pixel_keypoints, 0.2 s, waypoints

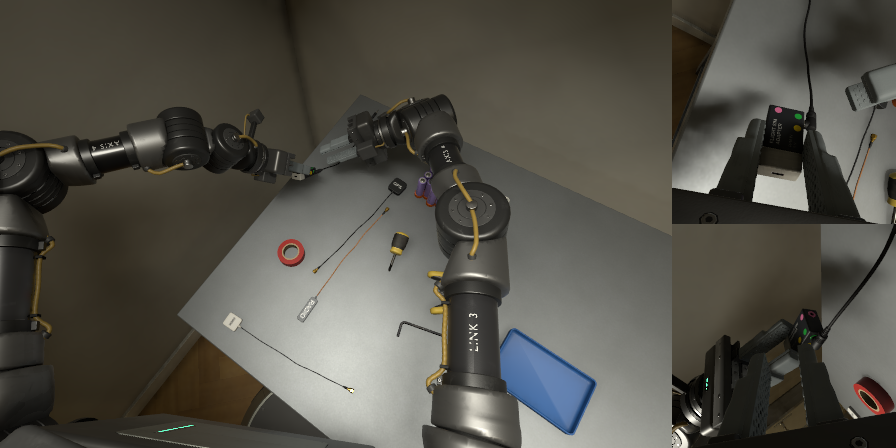R -16 -158 822, -89 26 39, 46 58 67, 22. L -85 -127 838, 61 6 79, 77 20 -61, 29. Base. Camera 793, -7 -42 -90

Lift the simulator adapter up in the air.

R541367499488385500496405500 L432431511466434536459429510 B501500500
